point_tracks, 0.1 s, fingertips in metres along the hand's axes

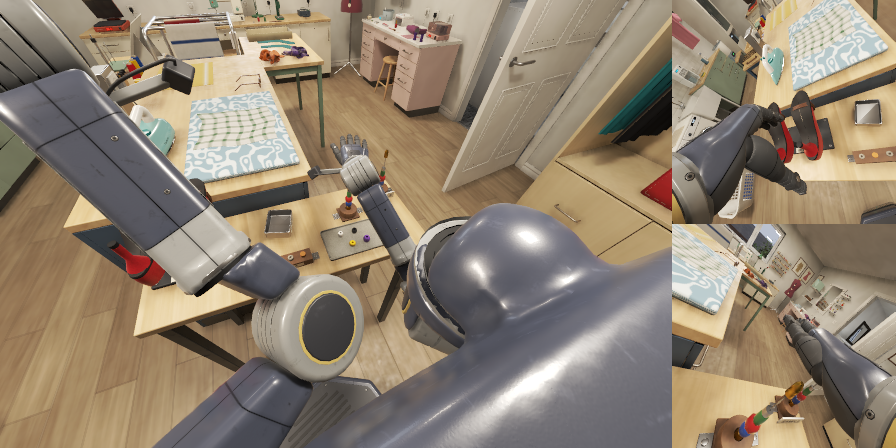R 33 -168 724, -1 22 98, -2 -98 22, 29, tips 55 104 74, 27 143 97, 4 153 102, -18 145 98, -40 123 85. L -284 -55 379, 0 65 76, 63 59 -50, 96, tips 15 12 123, 21 -106 124, 4 -106 125, -13 -107 122, -28 -104 102. Camera 598, 0 -65 -76
0: (347.9, 148.6, 0.607)
1: (345.8, 176.4, 0.719)
2: (345.3, 161.7, 0.729)
3 thumb: (0.055, 0.104, 0.074)
4 index: (0.027, 0.143, 0.097)
5 middle: (0.004, 0.153, 0.102)
6 ring: (-0.018, 0.145, 0.098)
7 little: (-0.040, 0.123, 0.085)
10: (105.1, 115.3, 0.288)
11: (170.4, 209.1, 0.350)
12: (152.0, 172.0, 0.408)
13 thumb: (0.015, 0.012, 0.123)
14 index: (0.021, -0.106, 0.124)
15 middle: (0.004, -0.106, 0.125)
16 ring: (-0.013, -0.107, 0.122)
17 little: (-0.028, -0.104, 0.102)

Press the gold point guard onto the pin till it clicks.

0: (354.4, 139.7, 0.565)
1: (351.0, 170.4, 0.677)
2: (350.4, 155.0, 0.688)
5 middle: (0.004, 0.153, 0.103)
6 ring: (-0.018, 0.146, 0.097)
7 little: (-0.040, 0.123, 0.086)
10: (104.6, 115.7, 0.287)
11: (170.2, 209.5, 0.349)
12: (151.8, 172.3, 0.407)
